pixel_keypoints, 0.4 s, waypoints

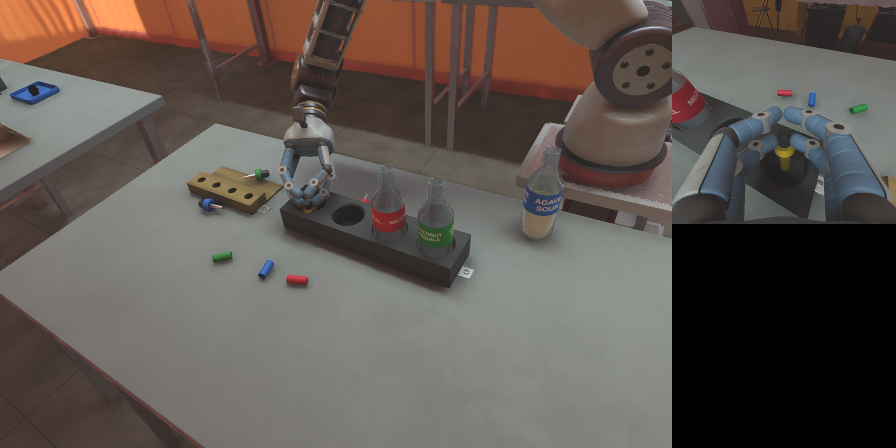R -56 -52 833, -4 95 -30, -98 1 18, 1, tips 19 -9 146, 18 8 145, -18 14 146, -18 -15 146. Base. Camera 582, -13 -74 -66

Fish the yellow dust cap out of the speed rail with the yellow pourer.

R473368500480456498458456502t500491501i500512501m500505500r500496500
